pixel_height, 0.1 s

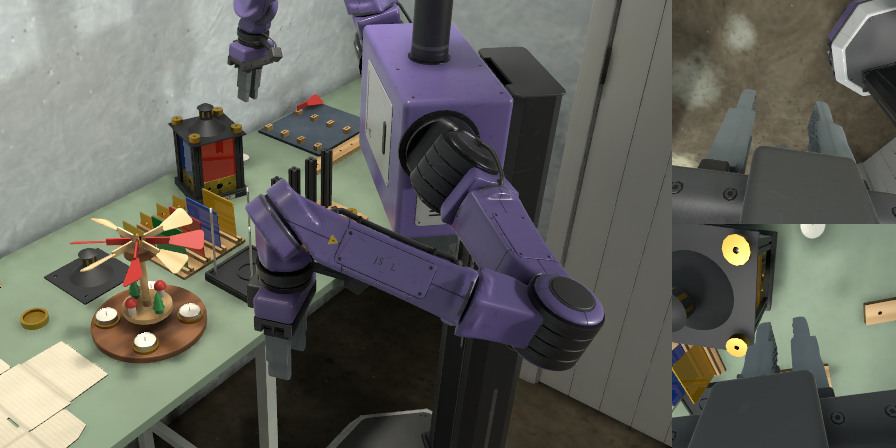R -185 762 1681, -12 99 2, 66 7 75, 16. L -50 715 775, 0 100 0, 29 0 96, 46. Base. Camera 986, 1 55 83, 100 -2 0

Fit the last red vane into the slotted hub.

R261081222498535499500 L286353270500500500500 B500500500
